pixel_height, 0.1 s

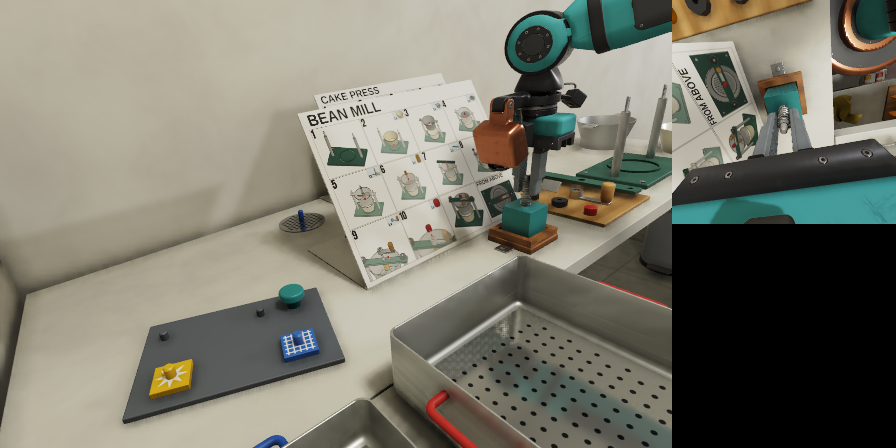R 303 242 630, 0 100 0, 56 0 -83, 17. Camera 343, -5 40 92, 99 11 0

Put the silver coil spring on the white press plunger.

R526186102500500500510
